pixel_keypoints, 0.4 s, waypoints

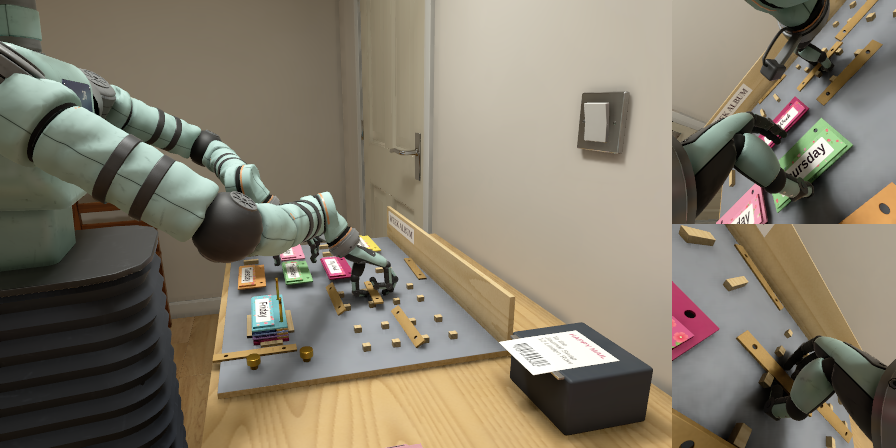R 77 145 894, 8 99 13, 99 -10 8, 15, tips 14 20 91, 14 59 92, 5 36 62. L -90 79 1004, 4 96 26, -98 9 -16, 67, tips 13 1 104, 18 -79 105, 3 -79 105. Base. Camera 392, -4 -96 -27

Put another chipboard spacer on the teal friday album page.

R533519500531609500545606500t501505500i501494500m499500500 L455473499437554499479547501t500500500i500500500m500500500 B500500500
